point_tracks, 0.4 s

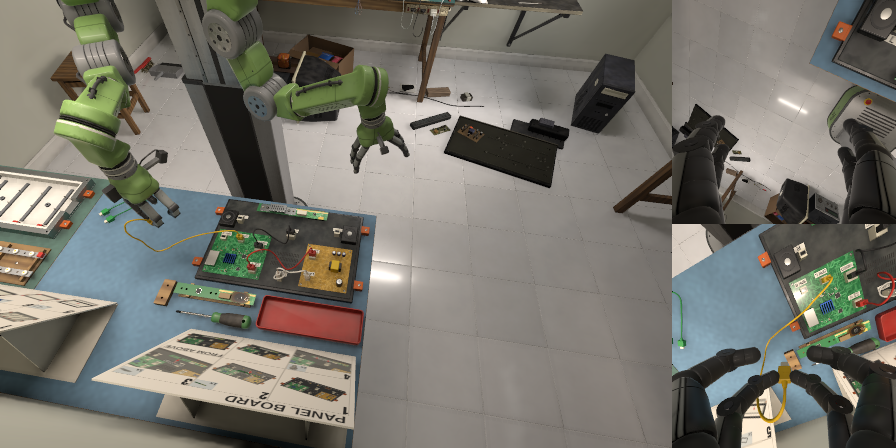R -417 -23 742, 0 56 83, 84 45 -30, 44, tips 18 -30 130, 18 30 131, -18 13 145, -18 -13 144. L 124 -193 907, 22 42 88, -95 30 9, 126, tips 18 74 147, 18 -74 147, -18 -74 147, -18 74 147. Base. Camera 825, 1 -55 -83
0: (129.6, 178.7, 0.643)
1: (147.9, 207.3, 0.752)
2: (166.3, 219.5, 0.733)
3: (0.018, -0.030, 0.130)
4: (0.018, 0.030, 0.131)
5: (-0.018, 0.013, 0.145)
6: (-0.018, -0.013, 0.144)
10: (373.7, 127.1, 0.801)
11: (353.8, 163.8, 0.914)
12: (403.0, 147.6, 0.901)
13: (0.018, 0.074, 0.147)
14: (0.018, -0.074, 0.147)
15: (-0.018, -0.074, 0.147)
16: (-0.018, 0.074, 0.147)
base: (0.000, 0.000, 0.000)

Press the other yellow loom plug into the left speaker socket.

0: (129.5, 164.3, 0.634)
1: (140.7, 201.8, 0.731)
2: (162.8, 210.8, 0.717)
4: (0.018, 0.030, 0.130)
5: (-0.018, -0.004, 0.136)
6: (-0.018, 0.005, 0.136)
10: (373.6, 127.0, 0.801)
11: (353.8, 163.7, 0.914)
12: (402.9, 147.5, 0.901)
